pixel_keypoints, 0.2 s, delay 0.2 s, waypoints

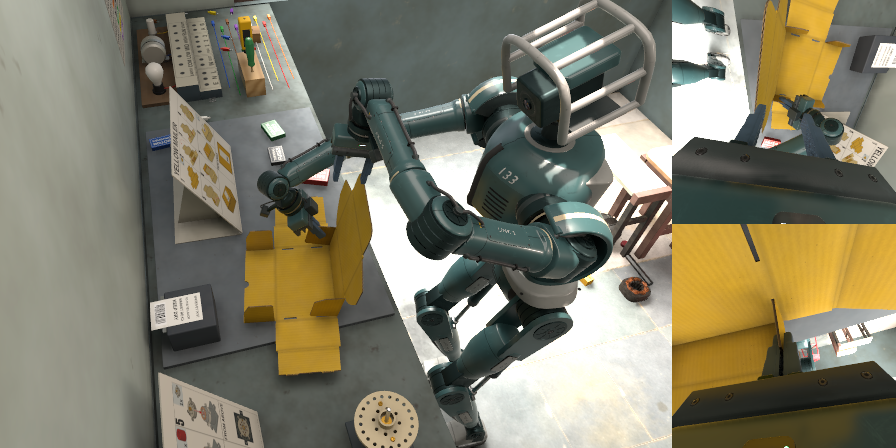R -42 22 1430, 52 55 66, -7 -74 67, 2. L 30 -103 1169, -19 67 72, -98 -8 -18, 50. Base. Camera 1148, 2 -67 -74

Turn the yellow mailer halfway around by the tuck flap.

R455474502483515503482508499 L528359504500421504532427504 B500500500
